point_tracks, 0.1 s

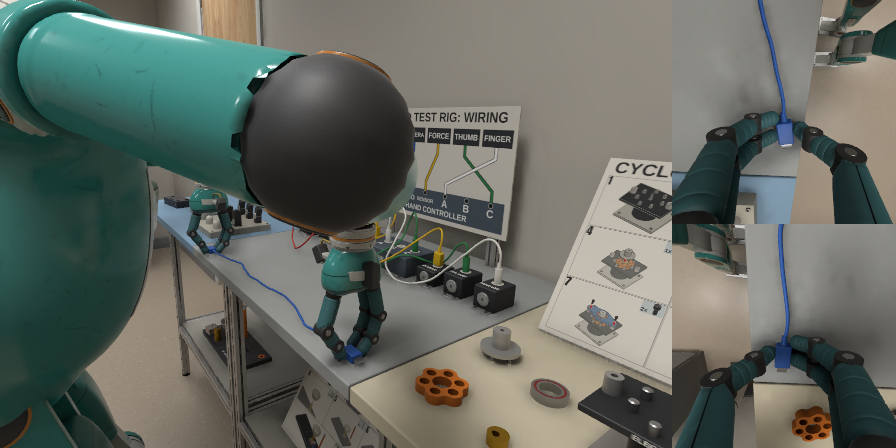R 19 170 584, -2 97 26, 77 -15 62, 15, tips 0 -17 146, 12 15 147, -12 14 147. L -304 55 1025, -1 97 24, -82 13 -56, 14, tips 0 18 146, 12 -14 147, -12 -14 147. Base. Camera 1126, 1 -97 -25
0: (350.8, 263.6, 0.553)
1: (339.2, 348.7, 0.573)
2: (357.8, 340.4, 0.595)
3: (0.000, -0.017, 0.146)
4: (0.012, 0.015, 0.147)
5: (-0.012, 0.014, 0.147)
10: (207.9, 197.1, 0.996)
11: (204.1, 246.4, 1.015)
12: (217.8, 244.2, 1.034)
13: (0.000, 0.018, 0.146)
14: (0.012, -0.014, 0.147)
15: (-0.012, -0.014, 0.147)
base: (0.000, 0.000, 0.000)

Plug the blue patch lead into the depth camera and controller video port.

0: (350.6, 264.9, 0.554)
1: (342.8, 347.9, 0.578)
2: (353.5, 343.1, 0.591)
3: (0.000, 0.004, 0.137)
4: (0.012, 0.001, 0.141)
5: (-0.012, 0.002, 0.142)
10: (208.2, 198.4, 0.998)
11: (207.5, 247.1, 1.021)
12: (215.5, 245.8, 1.033)
13: (0.000, 0.004, 0.140)
14: (0.012, -0.005, 0.143)
15: (-0.012, -0.006, 0.143)
